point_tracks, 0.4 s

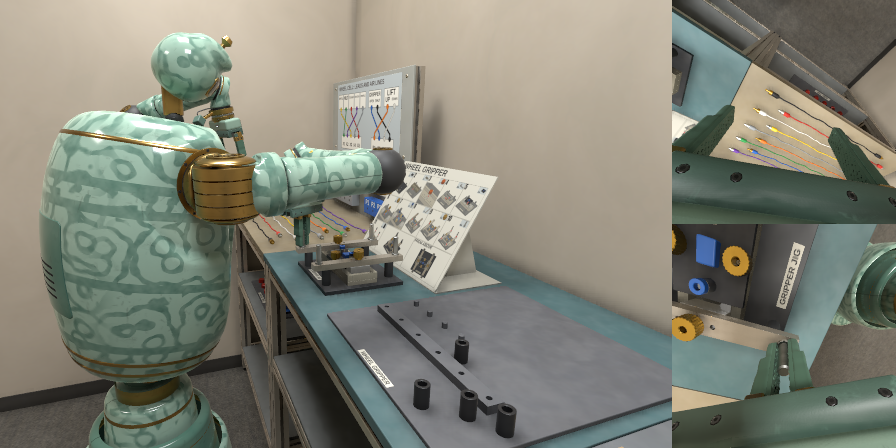R -88 43 1107, 0 97 23, -64 18 -75, 11. L -305 -190 1260, 16 92 36, -65 -18 74, 110. Base. Camera 388, 0 -97 -24
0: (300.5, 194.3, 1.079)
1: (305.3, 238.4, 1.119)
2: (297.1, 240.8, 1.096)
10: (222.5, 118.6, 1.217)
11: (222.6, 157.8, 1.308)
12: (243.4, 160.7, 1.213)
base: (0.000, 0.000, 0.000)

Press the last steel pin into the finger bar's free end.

0: (300.1, 193.8, 1.078)
1: (306.5, 237.4, 1.122)
2: (295.4, 240.8, 1.091)
10: (222.4, 118.4, 1.217)
11: (222.6, 157.6, 1.308)
12: (243.3, 160.6, 1.212)
